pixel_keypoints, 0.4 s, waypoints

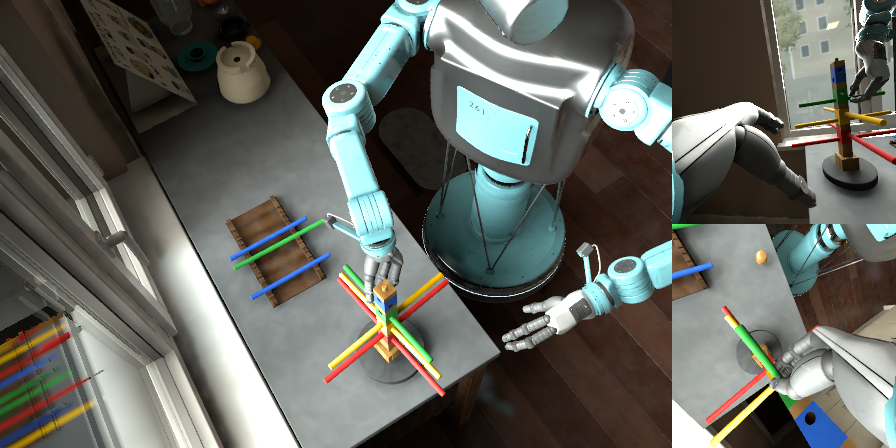R 77 141 1238, -22 91 35, 67 -12 73, 7, tips 15 36 124, 23 57 126, 6 58 125. L 361 197 1232, -68 32 66, 53 -41 74, 96, tips 15 12 123, 21 -106 124, 4 -106 125. Base. Camera 2094, -11 -49 -86

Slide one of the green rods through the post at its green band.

R554524499535608500542605497t503513496i499493498m499494497 Lt500500500i500500500m500500500
